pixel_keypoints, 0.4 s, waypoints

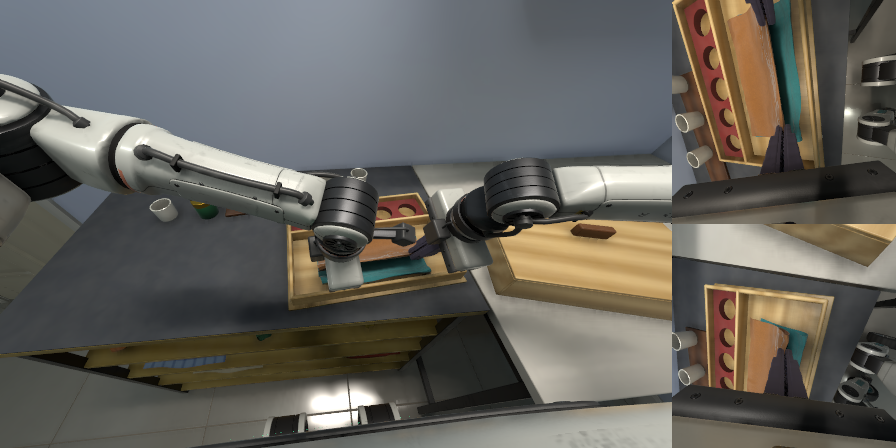R 177 64 492, -12 39 91, 15 92 -37, 2. L -4 86 473, -5 37 93, 15 92 -36, 2. Base. Camera 471, 0 -67 -74

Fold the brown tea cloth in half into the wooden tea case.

R607533541575543538579569526 L501555544499587527497560540 B500500500
